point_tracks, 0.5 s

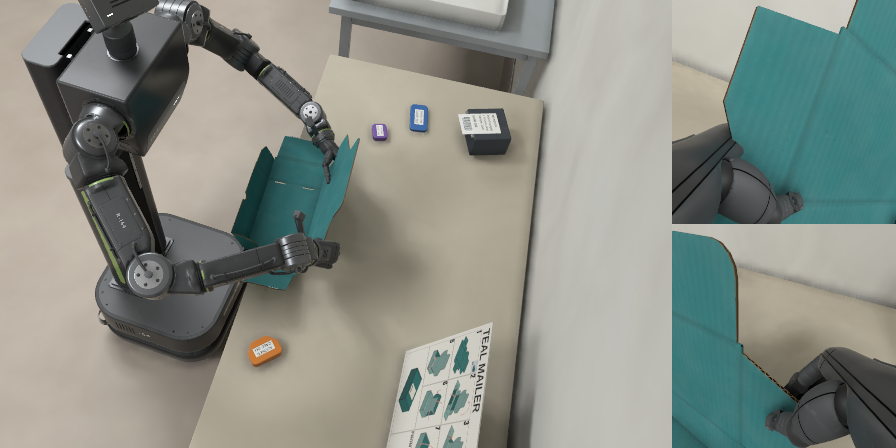R -37 49 1637, -23 -8 97, 95 17 24, 0, tips 14 35 104, 17 45 105, 4 44 104, -10 41 102, -23 42 92. L -11 -116 1846, -23 95 -21, -97 -21 10, 0, tips 13 -31 103, 18 -42 105, 2 -39 103, -10 -35 100, -23 -39 91. Base. Camera 2373, 6 -54 -84
0: (330.8, 249.7, 1.521)
1: (315.6, 242.9, 1.635)
2: (323.6, 244.3, 1.640)
3: (0.014, 0.035, 0.104)
4: (0.017, 0.045, 0.105)
5: (0.004, 0.044, 0.104)
6: (-0.010, 0.041, 0.102)
7: (-0.023, 0.042, 0.092)
10: (341.2, 139.1, 1.871)
11: (327.5, 179.4, 1.847)
12: (334.7, 180.9, 1.845)
13: (0.013, -0.031, 0.103)
14: (0.018, -0.042, 0.105)
15: (0.002, -0.039, 0.103)
16: (-0.010, -0.035, 0.100)
17: (-0.023, -0.039, 0.091)
base: (0.000, 0.000, 0.000)

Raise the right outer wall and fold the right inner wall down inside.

0: (327.7, 249.1, 1.520)
1: (313.8, 242.3, 1.635)
2: (323.2, 244.6, 1.640)
3: (0.015, 0.031, 0.105)
4: (0.017, 0.049, 0.106)
5: (0.004, 0.048, 0.104)
6: (-0.010, 0.043, 0.102)
7: (-0.023, 0.045, 0.092)
10: (341.3, 139.4, 1.871)
11: (327.5, 179.7, 1.847)
12: (334.7, 181.2, 1.845)
13: (0.010, -0.060, 0.087)
14: (0.015, -0.015, 0.088)
15: (0.004, -0.036, 0.101)
16: (-0.010, -0.035, 0.101)
